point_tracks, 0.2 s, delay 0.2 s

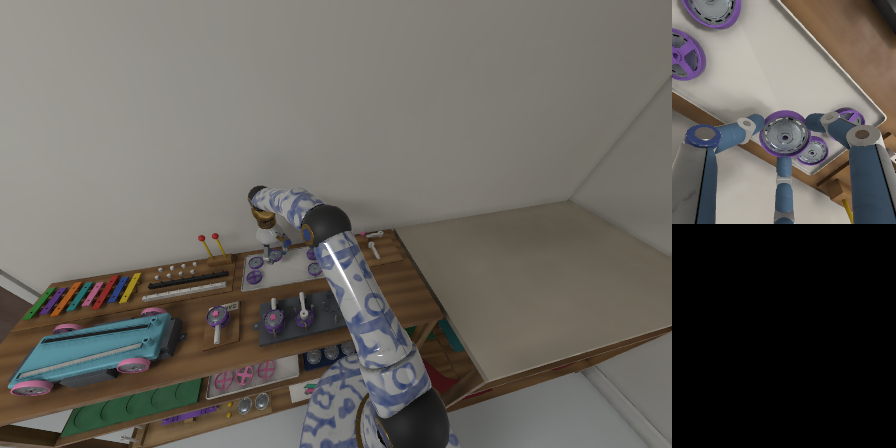R -228 112 836, -2 76 65, -93 24 -30, 50, tips 0 -31 147, 29 17 147, -29 17 147. Base. Camera 1484, 0 -75 -66
0: (268.0, 229.3, 0.757)
1: (283.1, 250.5, 0.846)
2: (264.2, 255.7, 0.825)
3: (0.000, -0.031, 0.147)
4: (0.029, 0.017, 0.147)
5: (-0.029, 0.017, 0.147)
base: (0.000, 0.000, 0.000)

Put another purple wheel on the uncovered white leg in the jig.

0: (274.3, 236.4, 0.682)
1: (288.7, 260.9, 0.763)
2: (272.1, 262.9, 0.756)
3: (0.000, -0.023, 0.144)
4: (0.018, 0.011, 0.143)
5: (-0.020, 0.011, 0.144)
